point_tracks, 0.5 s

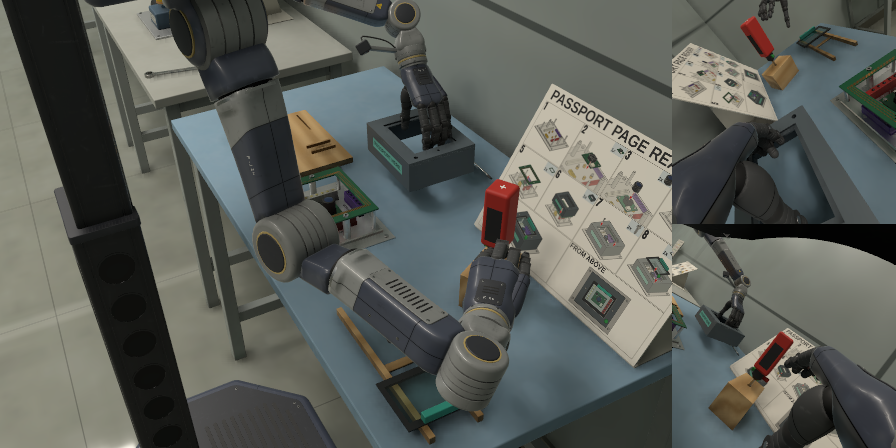R 216 98 1022, 26 22 94, 21 -96 16, 96, tips 15 -12 123, 21 106 124, 4 106 125, -13 107 122, -28 104 102. L 164 -185 1487, -2 84 55, -42 -50 75, 85, tips 11 3 125, 23 -102 123, 4 -90 125, -13 -102 122, -28 -104 102. Base. Camera 845, -6 -81 -59
0: (480.8, 279.4, 0.910)
1: (479.6, 331.8, 1.013)
2: (493.9, 252.0, 1.032)
3: (0.015, -0.012, 0.123)
4: (0.021, 0.106, 0.124)
5: (0.004, 0.106, 0.125)
6: (-0.013, 0.107, 0.122)
7: (-0.028, 0.104, 0.102)
10: (419.4, 78.6, 1.421)
11: (402.0, 123.4, 1.526)
12: (427.5, 144.1, 1.447)
13: (0.011, 0.003, 0.125)
14: (0.023, -0.102, 0.123)
15: (0.004, -0.090, 0.125)
16: (-0.013, -0.102, 0.122)
17: (-0.028, -0.104, 0.102)
base: (0.000, 0.000, 0.000)

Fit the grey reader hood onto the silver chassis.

0: (480.7, 279.4, 0.910)
1: (479.6, 331.9, 1.013)
2: (493.9, 252.0, 1.032)
10: (419.2, 59.0, 1.397)
11: (400.2, 104.9, 1.506)
12: (429.0, 127.1, 1.419)
13: (0.011, 0.021, 0.119)
14: (0.024, -0.111, 0.120)
16: (-0.014, -0.112, 0.119)
